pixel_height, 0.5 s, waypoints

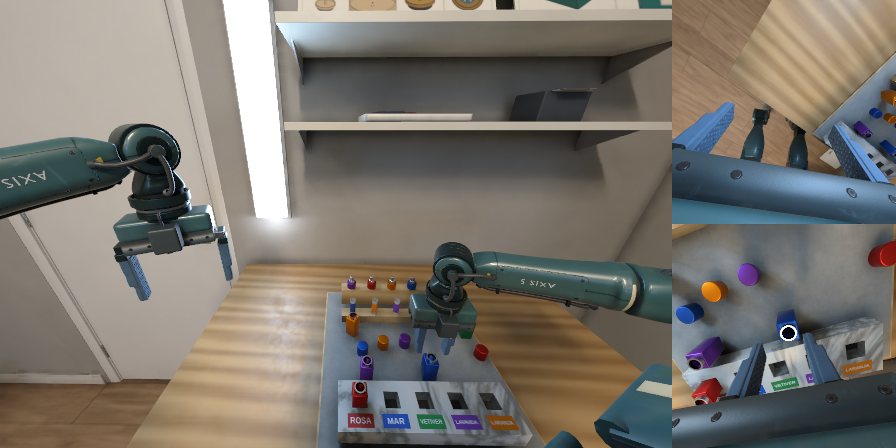R 204 429 333, 0 100 0, 100 0 -8, 44. L -246 236 304, 0 100 0, 91 0 41, 110. Base. Camera 541, 0 40 92, 100 0 0

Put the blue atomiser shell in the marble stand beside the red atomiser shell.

R433349095500501500500 L187280305 B500500500
